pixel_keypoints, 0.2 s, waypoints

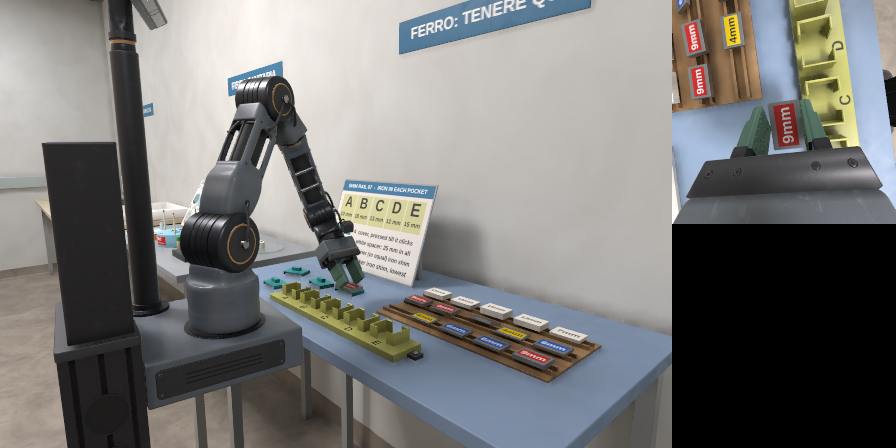R 35 135 1072, 41 83 -37, -79 12 -61, 39. Base. Camera 395, -2 -99 -17

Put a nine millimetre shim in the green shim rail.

R474519510500577507486582514 B500500500
